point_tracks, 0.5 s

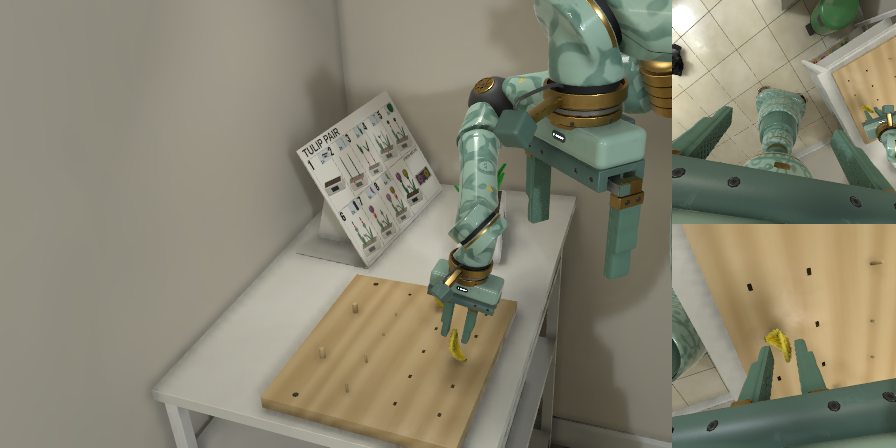R 204 182 1183, -7 84 54, -90 -29 34, 25. L 230 10 670, 10 88 47, -33 -41 85, 110. Base. Camera 817, -10 -88 -47
0: (467.1, 273.6, 1.118)
1: (467.9, 334.9, 1.175)
2: (442.6, 325.9, 1.190)
10: (582.0, 115.2, 0.614)
11: (535.0, 207.1, 0.726)
12: (619.7, 265.3, 0.615)
base: (0.000, 0.000, 0.000)

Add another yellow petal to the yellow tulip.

0: (465.7, 280.6, 1.127)
1: (466.5, 341.4, 1.183)
2: (441.5, 332.4, 1.198)
10: (582.2, 115.2, 0.614)
11: (535.2, 207.0, 0.726)
12: (619.8, 265.2, 0.615)
